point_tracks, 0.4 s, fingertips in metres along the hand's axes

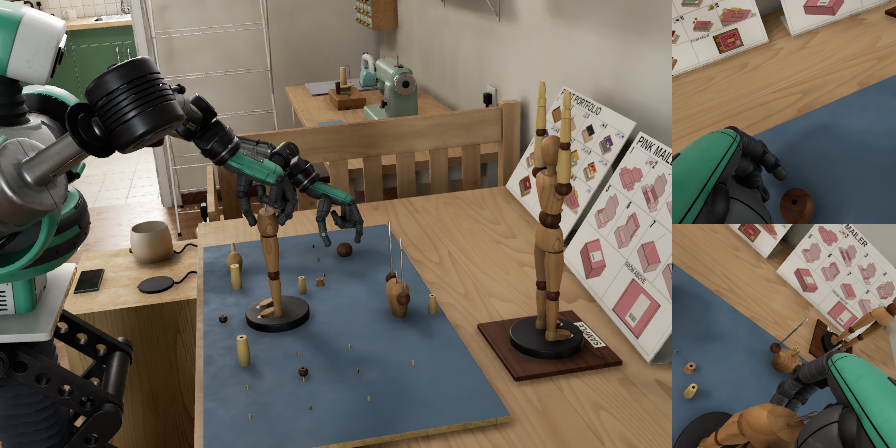R -122 -12 1354, 7 93 36, 99 -11 10, 35, tips 15 21 124, 24 70 126, 7 71 127, -10 43 57, -22 41 52. L 14 33 1667, 12 99 2, -98 12 -12, 33, tips 15 -14 124, 15 -79 126, 6 -44 74, -10 -40 66, -21 -39 59. Base. Camera 679, -7 -93 -36
0: (259.4, 151.3, 1.311)
1: (251.2, 217.9, 1.351)
2: (281.8, 214.4, 1.357)
3 thumb: (0.015, 0.021, 0.124)
4 index: (0.024, 0.070, 0.126)
5 middle: (0.007, 0.071, 0.127)
6 ring: (-0.010, 0.043, 0.057)
7 little: (-0.022, 0.041, 0.052)
10: (334.9, 183.6, 1.665)
11: (329.7, 239.4, 1.664)
12: (353.2, 236.4, 1.671)
13 thumb: (0.015, -0.014, 0.124)
14 index: (0.015, -0.079, 0.126)
15 middle: (0.006, -0.044, 0.074)
16 ring: (-0.010, -0.040, 0.066)
17 little: (-0.021, -0.039, 0.059)
base: (0.000, 0.000, 0.000)

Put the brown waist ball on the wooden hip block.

0: (257.7, 138.2, 1.297)
1: (245.5, 206.3, 1.337)
2: (284.1, 202.0, 1.344)
3 thumb: (0.015, 0.016, 0.124)
4 index: (0.024, 0.078, 0.125)
5 middle: (0.007, 0.078, 0.125)
6 ring: (-0.010, 0.040, 0.061)
7 little: (-0.021, 0.039, 0.056)
10: (336.5, 191.4, 1.668)
11: (332.9, 246.9, 1.668)
12: (353.2, 244.3, 1.674)
13 thumb: (0.015, -0.020, 0.124)
14 index: (0.015, -0.073, 0.126)
16 ring: (-0.009, -0.040, 0.066)
